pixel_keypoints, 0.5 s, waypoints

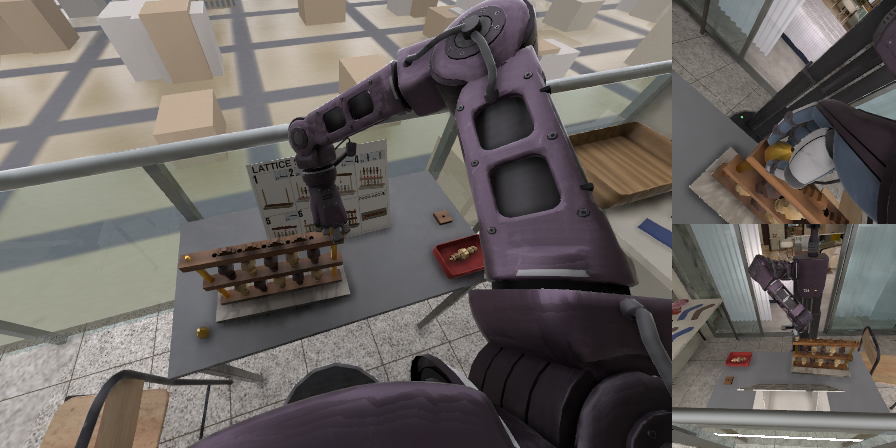R -3 10 536, -2 52 86, 34 81 -48, 16, tips 13 24 104, 26 49 103, 3 56 105, -8 33 51, -17 33 46. Base. Head -15 54. Camera 722, 0 -58 -81

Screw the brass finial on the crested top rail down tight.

R493455500502502489493513506t500504498i493502501m502495498r500501497l500501497 B500500500
